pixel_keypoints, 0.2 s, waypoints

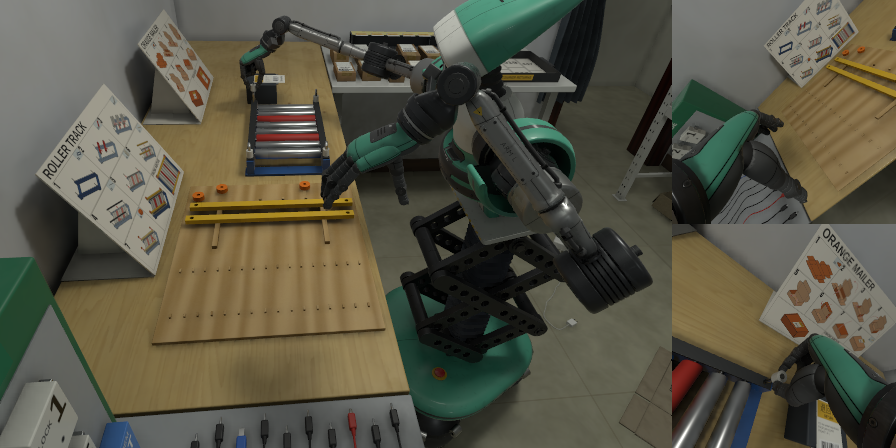R -283 -474 1542, -4 78 63, -100 -5 -1, 6, tips 15 32 124, 16 60 125, 7 45 63, -10 43 56, -22 42 51. L 49 -44 718, -4 79 62, 100 6 -2, 96, tips 15 12 123, 21 -106 124, 4 -106 125, -13 -107 122, -28 -104 102. Base. Camera 710, 4 -78 -62

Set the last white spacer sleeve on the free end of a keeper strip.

R414245506419298506415297506t501512497i502489496m500500500r500499500l500500500 L536353500 B500500500
